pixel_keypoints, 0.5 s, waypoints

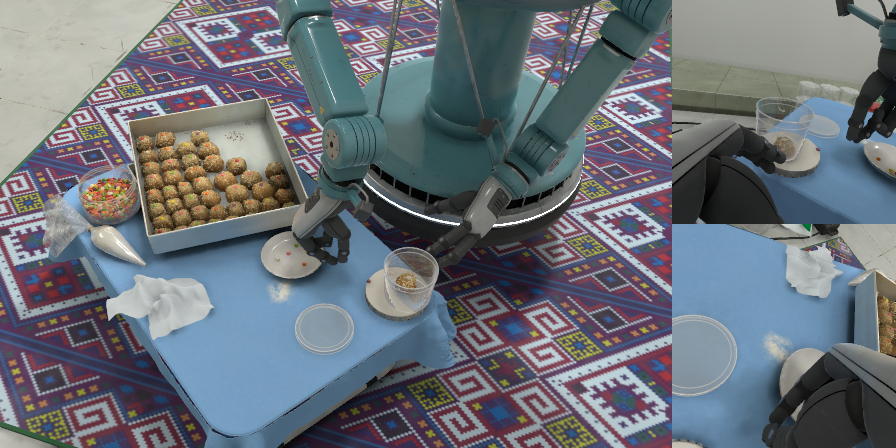R 0 52 1068, 38 67 64, -92 20 34, 0, tips 16 39 123, 17 54 124, 6 44 73. L 154 15 1120, -78 36 51, 12 -71 69, 95, tips 15 8 124, 21 -102 125, 4 -102 126. Camera 851, 2 -70 -72

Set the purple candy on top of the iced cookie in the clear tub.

R475471509515554497501556502t499496501i499505501m500500501 L658472500593478499591550502t500500501i500500500m500501500
